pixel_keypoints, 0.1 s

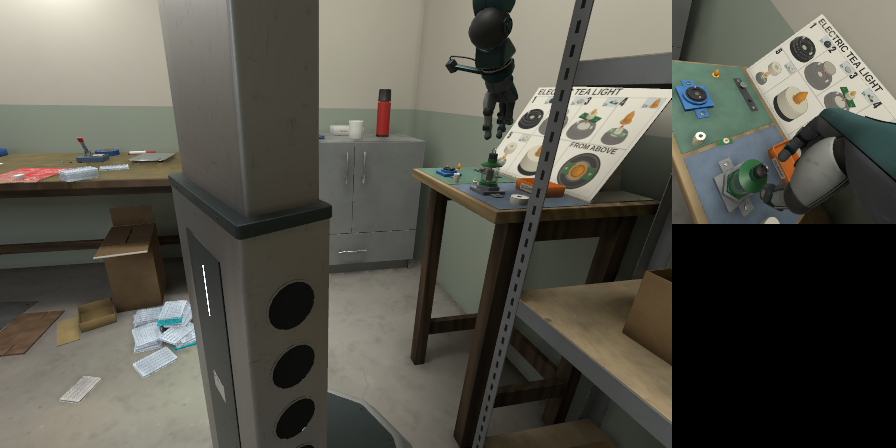R 382 -219 819, -3 93 36, 81 -19 56, 20, tips 15 22 124, 15 71 125, 6 43 74. Base. Camera 1034, 2 -93 -36

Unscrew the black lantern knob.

R667301522654380524661379518i500500500m500500500 B500500500
